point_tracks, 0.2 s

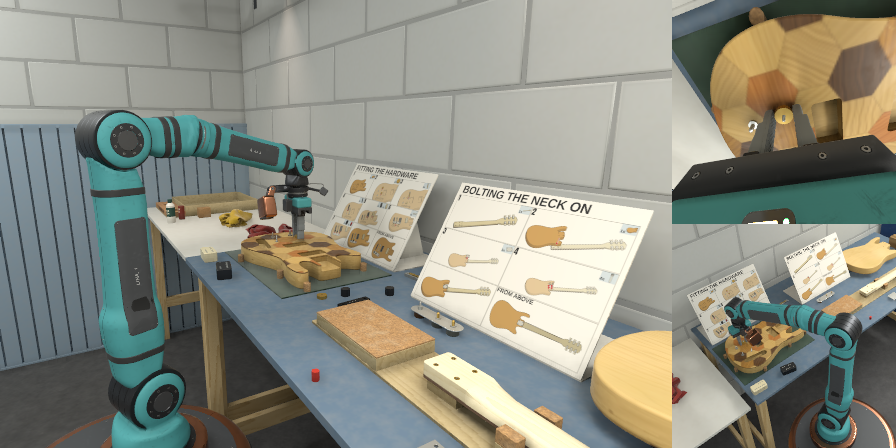R -119 31 1410, 0 98 22, 47 19 -86, 25. Camera 405, 0 -98 -22
0: (296.6, 195.4, 1.383)
1: (294.6, 231.4, 1.429)
2: (300.3, 234.4, 1.390)

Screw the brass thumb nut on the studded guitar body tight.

0: (296.5, 195.4, 1.384)
1: (296.1, 232.2, 1.419)
2: (298.6, 233.6, 1.401)
